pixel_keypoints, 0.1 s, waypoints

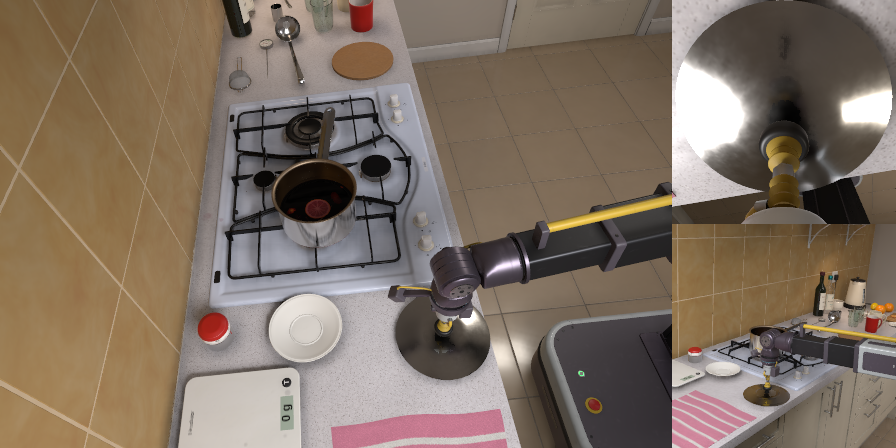R 206 194 924, 9 61 79, -7 -79 61, 0. Camera 1810, -9 -61 -79

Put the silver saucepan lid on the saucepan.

R612601494
